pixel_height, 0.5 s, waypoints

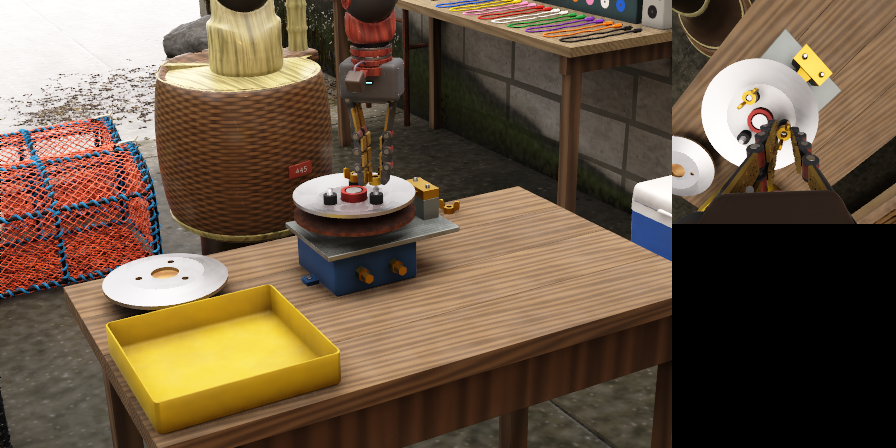R 40 541 1563, 0 100 0, 95 0 -30, 18. Base. Camera 727, -2 37 93, 100 4 0

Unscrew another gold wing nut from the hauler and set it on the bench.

R377158204500504500482 B500500500
